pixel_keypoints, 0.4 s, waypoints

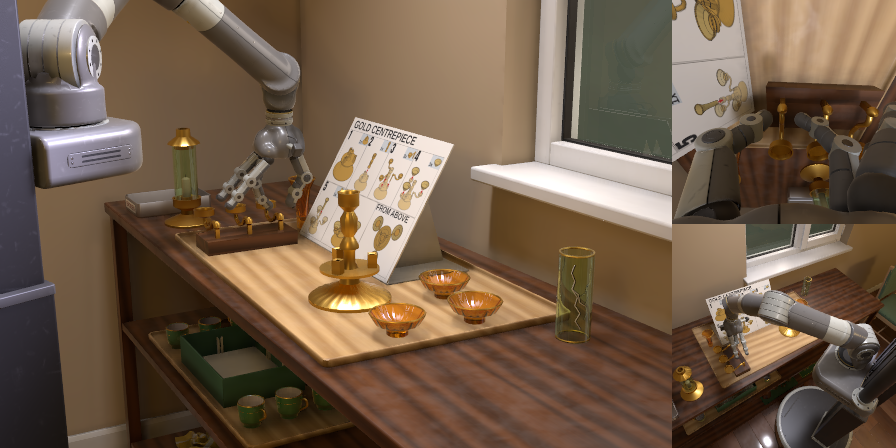R -127 -55 2114, -2 94 33, -91 12 -40, 29, tips 0 -28 175, 30 125 157, 0 25 178, -30 125 157. Base. Camera 1374, -1 -97 -26

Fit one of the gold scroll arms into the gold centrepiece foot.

R444407505451481504435485506t500505500i500500500m500494499r500500500 B500500500
